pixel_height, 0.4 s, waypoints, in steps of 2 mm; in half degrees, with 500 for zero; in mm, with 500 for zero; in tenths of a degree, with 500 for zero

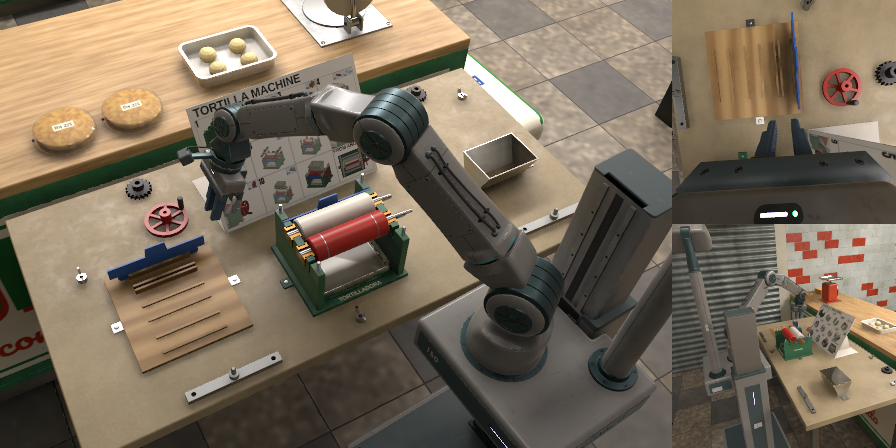R -210 1119 975, -27 95 -15, -48 1 88, 20. Base. Camera 2103, 3 76 65, 100 -4 0

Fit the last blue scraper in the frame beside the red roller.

R159229472500500501500 B500500500
